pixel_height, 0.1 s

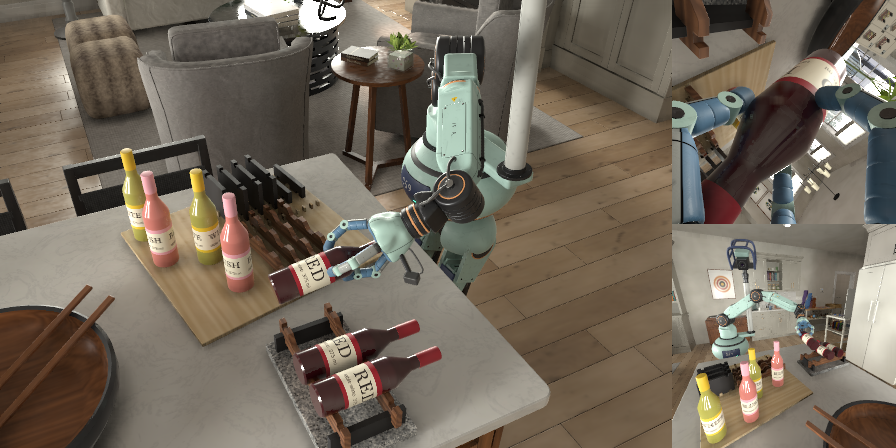R -8 751 874, -84 53 -8, -52 -85 -10, 57, tips 0 -35 146, 31 19 146, -33 17 146. Base. Camera 954, -1 60 80, 100 2 0

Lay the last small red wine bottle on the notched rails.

R340275186481501500485t500531486i462483480m540478475 B500500500
